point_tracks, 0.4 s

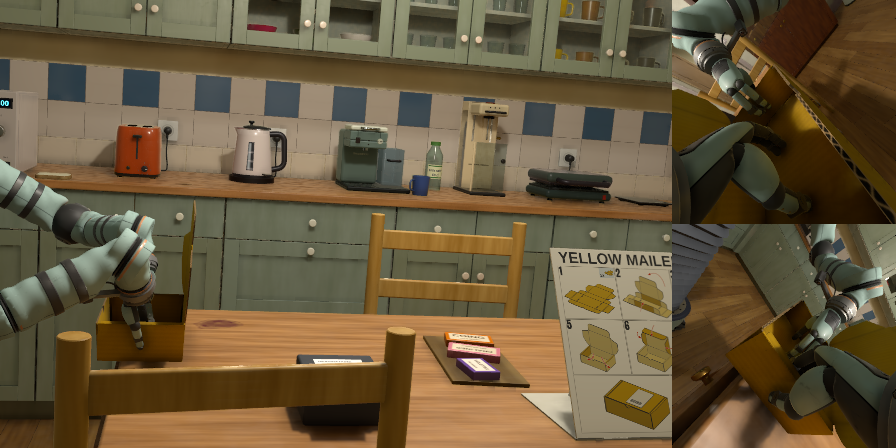R -341 206 1402, 11 97 21, -18 -19 97, 4, tips 14 31 103, 20 47 104, 4 48 103. L -366 206 1533, 6 98 18, -35 -15 93, 64, tips 10 -1 104, 17 -79 105, 3 -77 105. Base. Camera 460, 8 -99 -14
0: (128.4, 275.2, 1.376)
1: (139.2, 343.4, 1.390)
2: (140.0, 338.8, 1.413)
3: (0.014, 0.031, 0.103)
4: (0.020, 0.047, 0.104)
5: (0.004, 0.048, 0.103)
10: (136.2, 269.7, 1.512)
11: (140.2, 325.1, 1.572)
12: (145.9, 336.9, 1.494)
13: (0.010, -0.001, 0.104)
14: (0.017, -0.079, 0.105)
15: (0.003, -0.077, 0.105)
base: (0.000, 0.000, 0.000)

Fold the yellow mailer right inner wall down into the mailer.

0: (128.3, 275.3, 1.383)
1: (138.9, 343.1, 1.396)
2: (139.5, 339.5, 1.416)
3: (0.013, 0.032, 0.102)
4: (0.015, 0.048, 0.104)
5: (0.004, 0.048, 0.102)
10: (136.7, 276.5, 1.517)
11: (140.6, 331.7, 1.575)
12: (146.1, 343.4, 1.500)
13: (0.013, -0.003, 0.105)
14: (0.018, -0.076, 0.106)
15: (0.003, -0.076, 0.105)
